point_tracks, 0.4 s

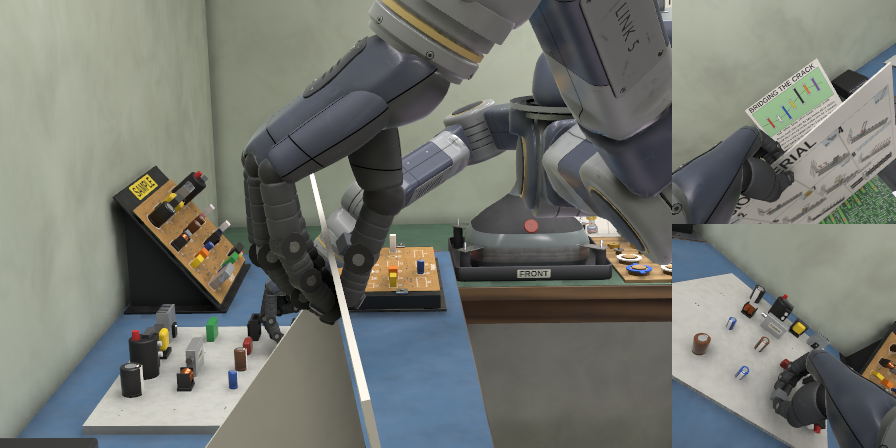R -67 170 1479, -2 97 23, -100 -3 6, 8, tips 15 36 124, 23 58 125, 7 59 125, -10 40 61, -21 39 55. L -1 33 542, 9 95 30, 99 -7 -9, 0, tips 15 -39 123, 21 -52 125, 4 -50 124, -12 -48 121, -28 -50 109. Base. Camera 531, -3 -97 -22
0: (290.7, 259.5, 1.452)
1: (299.2, 337.3, 1.479)
2: (280.9, 336.6, 1.480)
3: (0.015, 0.036, 0.124)
4: (0.023, 0.058, 0.125)
5: (0.007, 0.059, 0.125)
6: (-0.010, 0.040, 0.061)
7: (-0.021, 0.039, 0.055)
10: (312.5, 65.5, 0.505)
11: (352.2, 283.1, 0.541)
12: (315.9, 285.3, 0.542)
13: (0.015, -0.039, 0.123)
14: (0.021, -0.052, 0.125)
15: (0.004, -0.050, 0.124)
16: (-0.012, -0.048, 0.121)
17: (-0.028, -0.050, 0.109)
base: (0.000, 0.000, 0.000)

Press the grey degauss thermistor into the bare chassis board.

0: (299.3, 226.3, 1.474)
1: (304.9, 303.6, 1.501)
2: (291.8, 303.0, 1.502)
3: (0.017, 0.057, 0.116)
4: (0.022, 0.048, 0.121)
5: (0.006, 0.049, 0.120)
6: (-0.010, 0.040, 0.058)
7: (-0.021, 0.040, 0.052)
10: (312.4, 63.8, 0.505)
11: (352.0, 281.6, 0.541)
12: (315.7, 283.9, 0.542)
13: (0.017, -0.072, 0.105)
14: (0.019, -0.028, 0.111)
15: (0.005, -0.042, 0.119)
16: (-0.012, -0.044, 0.119)
